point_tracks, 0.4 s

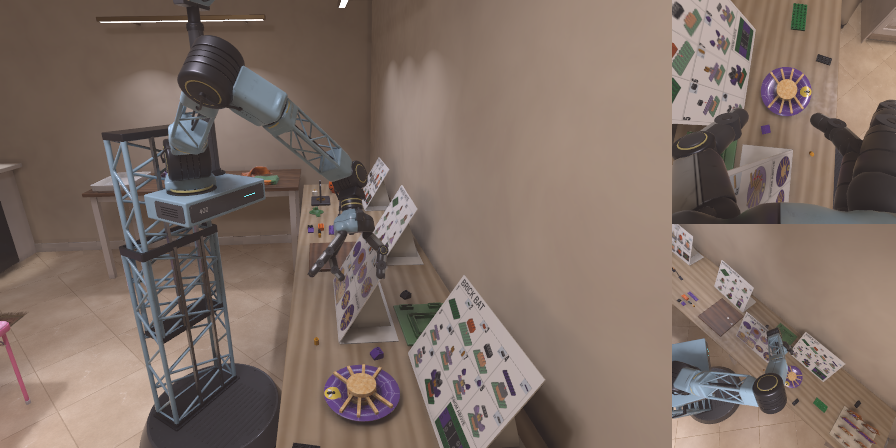R 60 132 1076, 8 97 -25, -99 6 -10, 85, tips 0 -61 176, 30 121 160, 0 47 177, -30 124 157. Base. Camera 792, -2 -94 -34
0: (353.2, 228.9, 1.106)
1: (376.2, 270.4, 1.081)
2: (338.0, 273.0, 1.071)
3: (0.000, -0.061, 0.176)
4: (0.030, 0.121, 0.160)
5: (0.000, 0.047, 0.177)
6: (-0.030, 0.124, 0.157)
base: (0.000, 0.000, 0.000)

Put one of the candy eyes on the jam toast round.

0: (347.8, 198.1, 1.162)
1: (367.8, 235.8, 1.142)
2: (343.0, 239.0, 1.124)
3: (0.000, -0.047, 0.174)
4: (0.030, 0.125, 0.157)
5: (0.000, 0.029, 0.160)
6: (-0.030, 0.124, 0.158)
